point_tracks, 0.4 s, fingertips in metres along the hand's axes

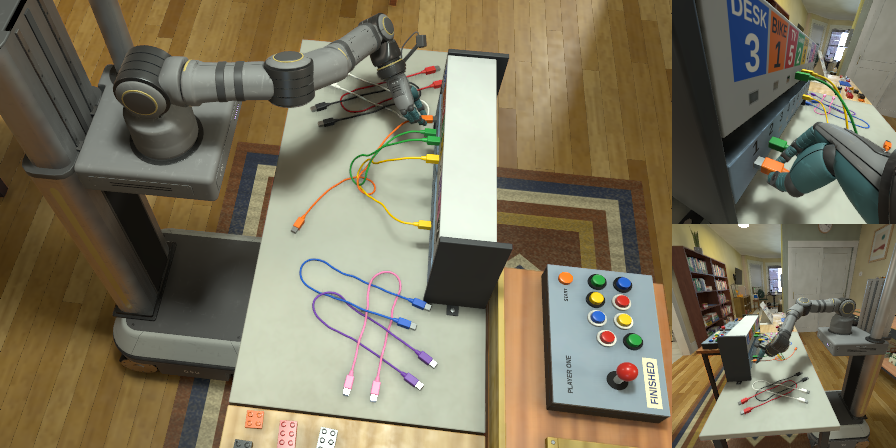R 195 -237 1517, 59 47 65, -11 85 -51, 4, tips 12 28 104, 13 50 106, 6 38 53. Base. Camera 1262, 0 -52 -86
0: (393.3, 84.7, 1.438)
1: (422.5, 113.0, 1.523)
2: (422.0, 121.2, 1.511)
3 thumb: (0.012, 0.028, 0.104)
4 index: (0.013, 0.050, 0.106)
5 middle: (0.006, 0.038, 0.053)
base: (0.000, 0.000, 0.000)

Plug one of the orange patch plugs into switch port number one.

0: (397.9, 81.1, 1.442)
1: (427.0, 112.5, 1.522)
2: (425.8, 119.3, 1.511)
3 thumb: (0.018, 0.061, 0.087)
4 index: (0.020, 0.017, 0.086)
5 middle: (0.005, 0.038, 0.053)
